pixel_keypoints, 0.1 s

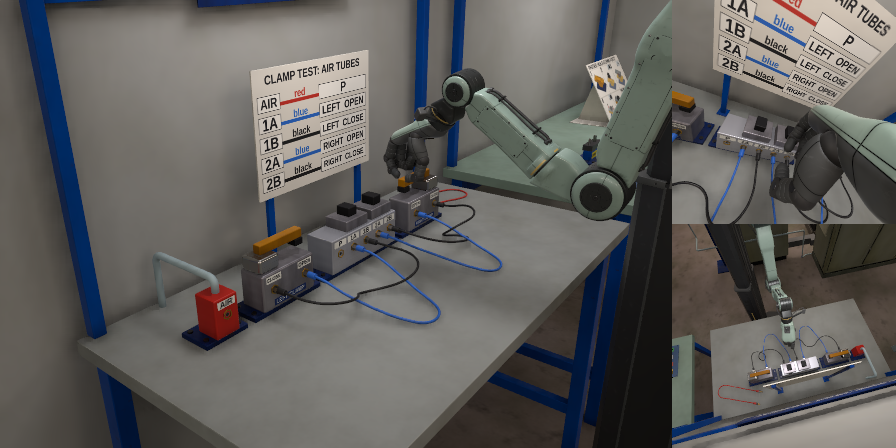R 155 -99 1435, -10 95 30, -55 -31 78, 11, tips 22 35 129, 23 78 130, 8 53 89, -13 48 80. Base. Camera 689, -2 -92 -38

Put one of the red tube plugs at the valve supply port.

R573358500569436502562432498t500500500i500500500m500500500r500500500 B486500501
